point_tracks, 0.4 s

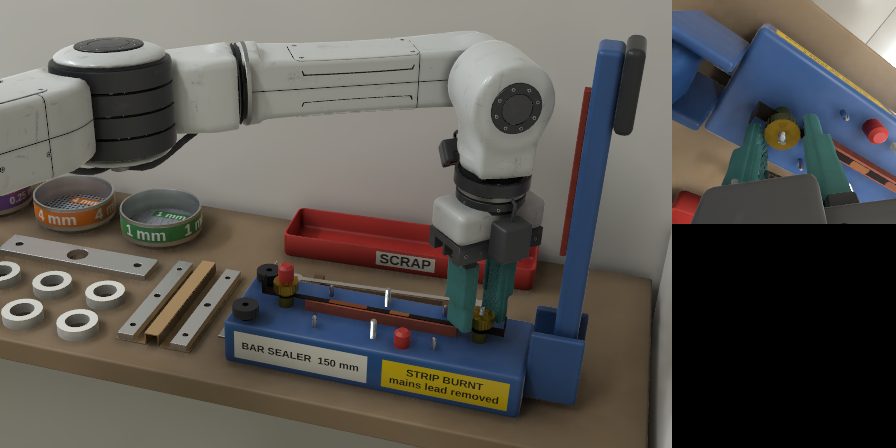R 138 84 981, -3 88 47, -88 20 -43, 30. Camera 618, 3 -88 -48
0: (488.8, 199.2, 0.925)
1: (497.3, 303.3, 0.992)
2: (455.2, 315.4, 0.971)

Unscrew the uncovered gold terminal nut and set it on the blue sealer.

0: (485.7, 201.3, 0.921)
1: (478.1, 301.5, 0.994)
2: (469.6, 322.1, 0.962)
